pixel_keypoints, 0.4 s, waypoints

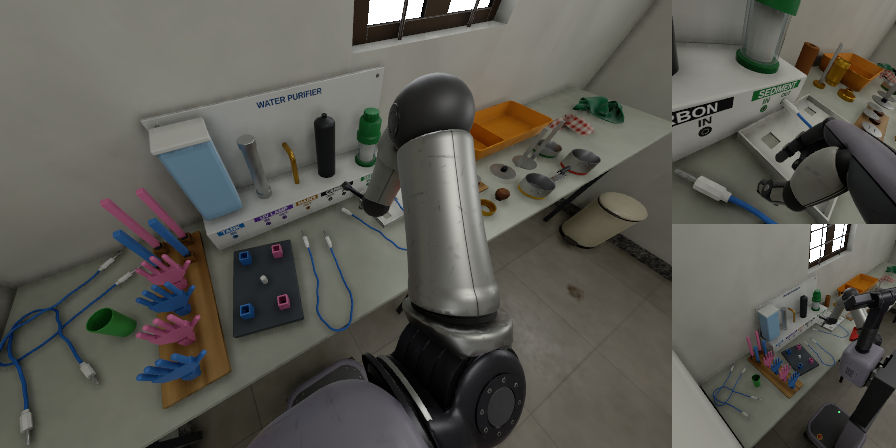R 96 -67 745, -34 29 90, 68 -58 44, 14, tips 13 20 105, 12 58 105, 6 36 62, -8 34 56. Base. Head -29 53. Camera 624, 0 -60 -80

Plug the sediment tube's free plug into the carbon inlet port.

R539456513518482513523475507t500499500i500500500m500500500r500500500 B500500500 E499500
